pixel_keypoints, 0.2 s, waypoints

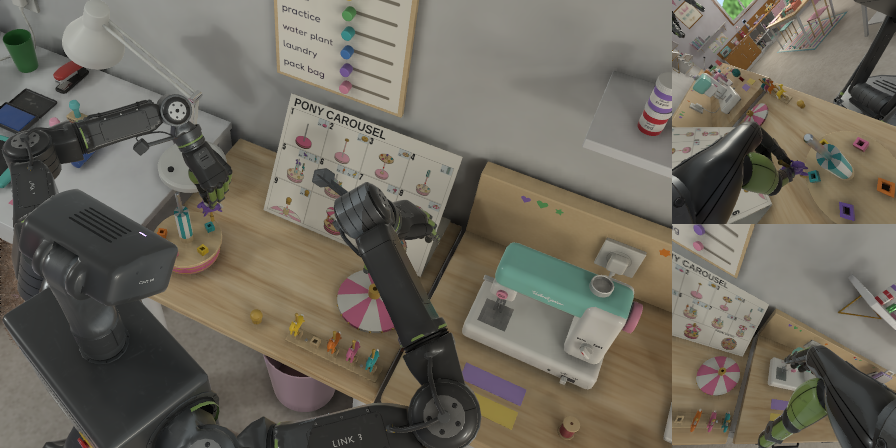R 97 40 1209, -3 62 78, 72 -53 45, 96, tips 15 -12 123, 21 106 124, 4 106 125, -13 107 122, -28 104 102. L -280 -49 1594, -2 63 78, -70 -57 44, 0, tips 15 -38 124, 16 -55 126, 6 -44 66, -10 -41 59, -21 -41 53. Base. Camera 1329, 3 -62 -78

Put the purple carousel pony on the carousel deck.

R563465500 L345398508351449508355458508t501494498i501506498m500500500r500500500l500500500 B500500500
